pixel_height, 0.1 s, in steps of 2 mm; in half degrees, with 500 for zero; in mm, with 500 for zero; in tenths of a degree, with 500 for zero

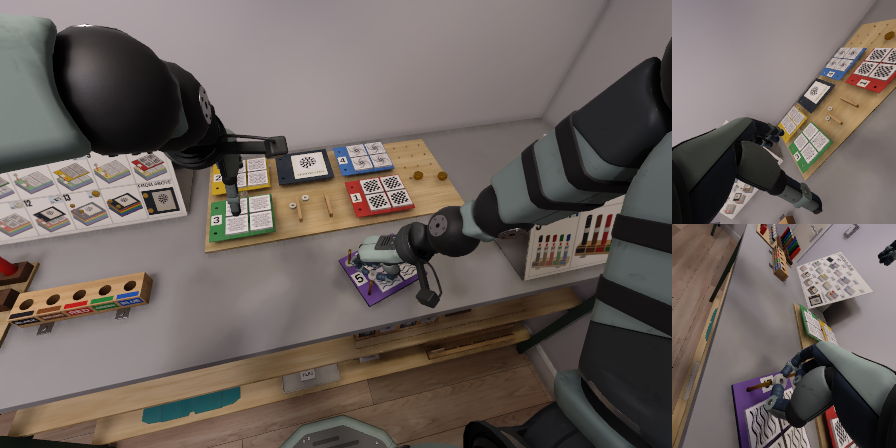R 69 500 282, 0 100 0, -91 0 43, 6, tips 14 26 90, 15 51 92, 6 37 55, -8 32 49. L -148 304 323, 0 100 0, 21 0 -98, 81, tips 13 10 103, 18 -89 104, 3 -89 105, -11 -90 102. Base. Camera 1373, 0 77 63, 100 0 0

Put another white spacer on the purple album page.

R371277435499500499497t500501499i500498499m500500501r500501500 L234184535500500500500
